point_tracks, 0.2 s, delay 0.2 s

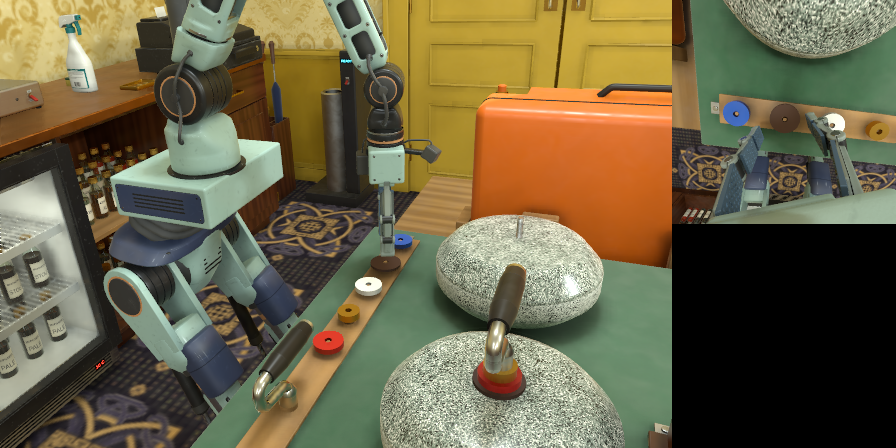R 94 21 1060, 5 90 44, -3 44 -90, 72. Base. Camera 1325, -6 -90 -44
0: (384.6, 174.6, 1.007)
1: (384.1, 223.4, 1.102)
2: (386.4, 246.2, 1.019)
base: (0.000, 0.000, 0.000)

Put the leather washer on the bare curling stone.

0: (384.0, 180.7, 1.012)
1: (383.7, 228.8, 1.106)
2: (386.0, 251.9, 1.024)
